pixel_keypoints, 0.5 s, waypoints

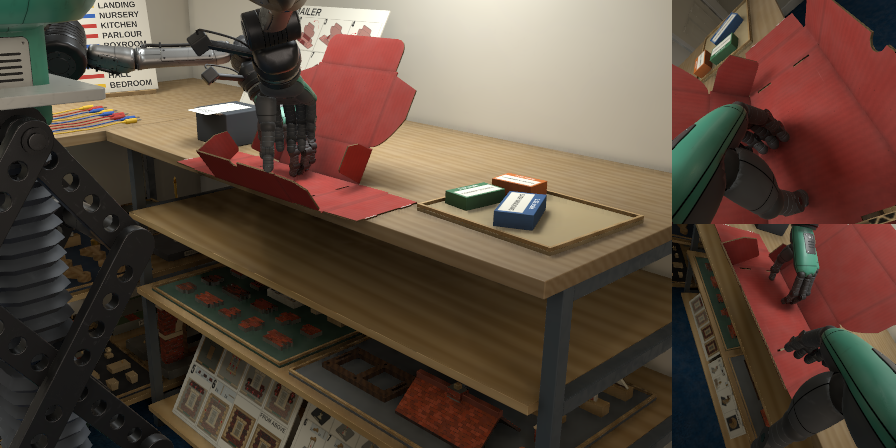R -88 -104 1169, -2 94 33, 13 -33 94, 96, tips 15 -12 123, 21 106 124, 4 106 125, -12 107 122, -28 104 102. L -101 -108 1463, 2 94 33, -74 -21 64, 57, tips 15 -11 125, 21 -83 125, 4 -83 125, -12 -83 122, -27 -85 110. Base. Camera 1205, -1 -95 -32

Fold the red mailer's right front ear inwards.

R426344481428483479429448481t500500500i500500500m500500500l500499501 L441327504429417505459428502t500499500i499500500m499497501r500500500l499500500 B500500500
